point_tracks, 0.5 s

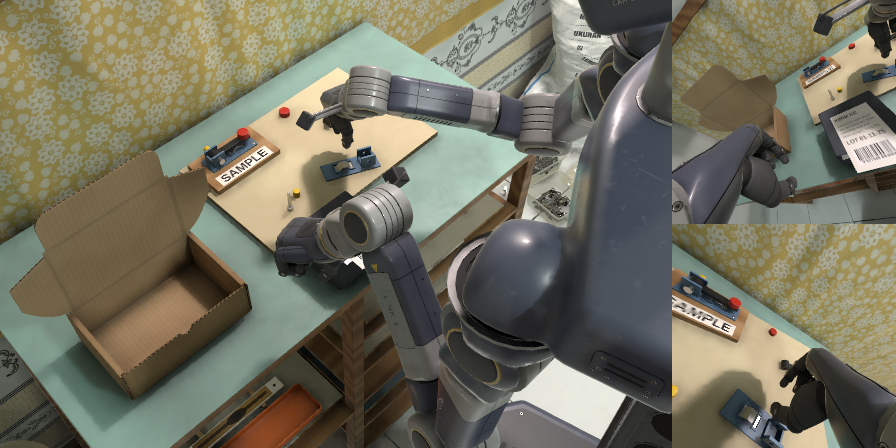R 10 -164 1411, 10 56 82, -42 -72 55, 13, tips 15 27 124, 15 66 126, 6 44 74, -10 40 66, -21 39 59. L -33 68 1122, 3 63 77, 84 40 -36, 10, tips 15 -29 124, 16 -65 126, 6 -43 74, -10 -40 66, -21 -39 60. Base. Camera 1056, -3 -63 -77
0: (333.5, 87.9, 1.313)
1: (344.2, 139.9, 1.402)
2: (336.5, 128.1, 1.420)
3: (0.015, 0.027, 0.124)
4: (0.015, 0.066, 0.126)
5: (0.006, 0.044, 0.074)
6: (-0.010, 0.040, 0.066)
7: (-0.021, 0.039, 0.059)
10: (307.5, 216.8, 1.030)
11: (320.9, 273.5, 1.117)
12: (303.7, 264.7, 1.128)
13: (0.015, -0.029, 0.124)
14: (0.016, -0.065, 0.126)
15: (0.006, -0.043, 0.074)
16: (-0.010, -0.040, 0.066)
17: (-0.021, -0.039, 0.060)
base: (0.000, 0.000, 0.000)

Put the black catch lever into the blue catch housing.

0: (323.5, 57.3, 1.370)
1: (343.4, 102.6, 1.465)
2: (331.8, 94.2, 1.481)
5: (0.006, 0.044, 0.073)
6: (-0.010, 0.040, 0.065)
7: (-0.021, 0.039, 0.060)
10: (307.6, 216.4, 1.030)
11: (321.1, 273.1, 1.117)
12: (303.8, 264.4, 1.128)
14: (0.015, -0.065, 0.126)
15: (0.006, -0.043, 0.075)
